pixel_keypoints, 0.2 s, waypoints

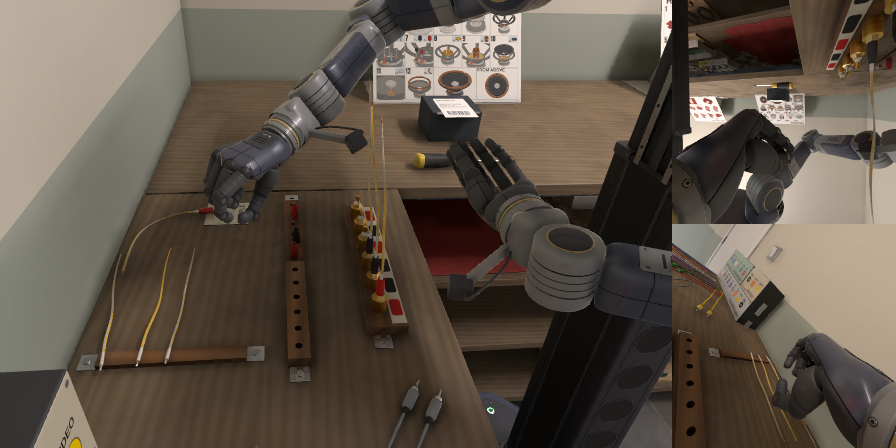R -142 1 683, -38 92 13, -42 -4 -91, 9, tips 17 30 106, 18 63 107, 6 44 74, -10 41 66, -21 39 59. L 165 -95 684, -44 -82 37, -37 -21 -91, 0, tips 15 -41 123, 22 -51 126, 4 -50 125, -12 -51 122, -27 -53 109. Base. Camera 493, 3 -83 -56

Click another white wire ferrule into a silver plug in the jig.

R398404478386536477364533479t500500500i500499500m500500500r500500500l500501499 L668500503t500498499i499503499m500501500r500500500l500500500 B500500500
